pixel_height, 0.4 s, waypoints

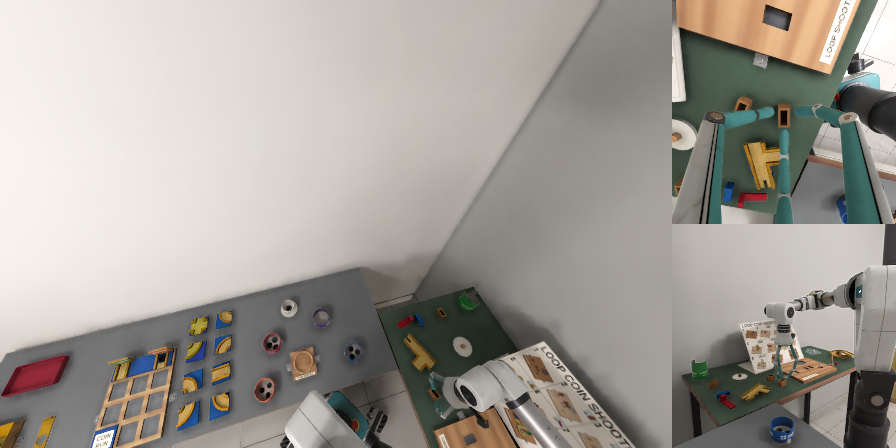R 365 1009 49, 0 100 0, -100 0 -2, 36, tips 0 -24 199, 21 12 199, -21 12 199. Base. Head 40 50. Camera 1065, 0 76 65, 100 1 0

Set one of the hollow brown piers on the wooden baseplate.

R436391051500500500501t500499501i500500500m500500500 B500500500
